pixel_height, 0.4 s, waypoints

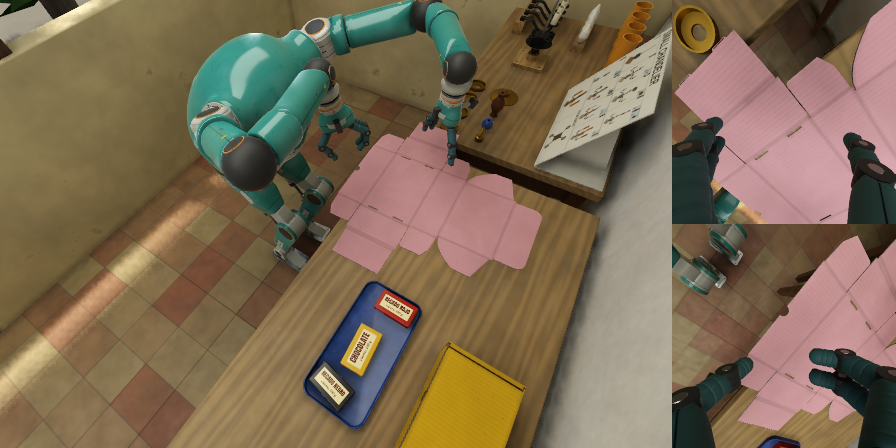R -5 668 661, 26 97 -5, 95 -24 21, 57, tips 0 -42 141, 12 32 132, -12 32 132. L 259 707 718, 0 100 1, 28 1 -96, 126, tips 0 75 145, 12 -74 147, -12 -74 147. Base. Camera 785, -5 84 54, 100 6 0

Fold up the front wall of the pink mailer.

R354150095503532489493t500506493i500498499m500498499 L440156063500467499500 B500500500
